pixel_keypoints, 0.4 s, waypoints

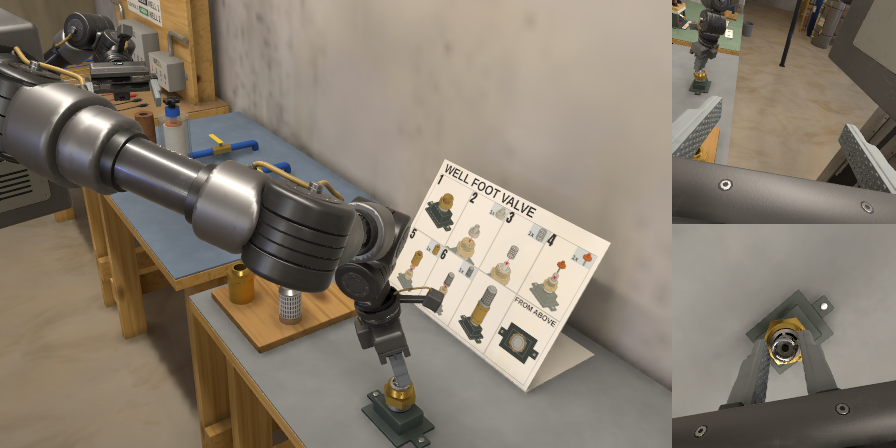R 105 237 1055, 30 82 49, 11 48 -87, 28. L -409 -239 1272, 34 64 -69, -93 12 -35, 110. Camera 1601, 2 -88 -48

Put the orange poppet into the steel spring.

R543631499560698502567732496 L283272500
